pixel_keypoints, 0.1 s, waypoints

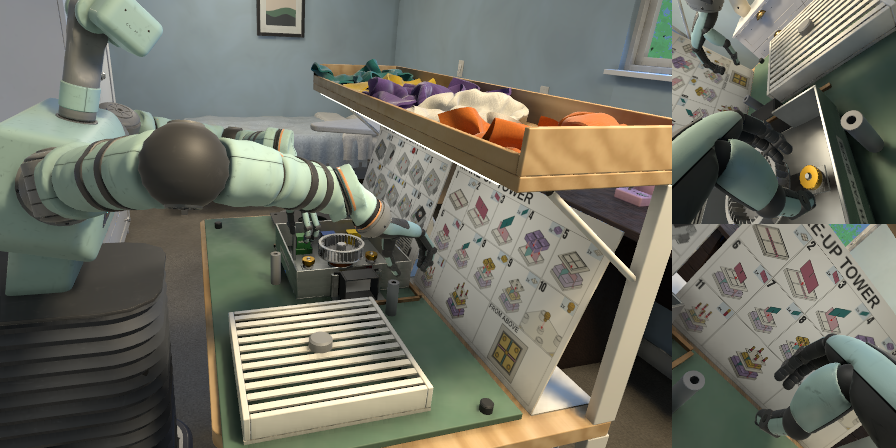R 128 76 837, 19 89 42, 94 -28 17, 33, tips 13 17 104, 17 62 105, 4 62 105. L -79 22 1054, -3 92 38, -66 -31 68, 42, tips 12 -12 104, 18 -66 105, 3 -67 105. Base. Camera 521, 4 -93 -37

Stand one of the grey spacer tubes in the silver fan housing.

R563471500557571499586556501t500500500i500500500m500500500 L439446450436518461442537441t501500500i500500500m500500500 B500500500
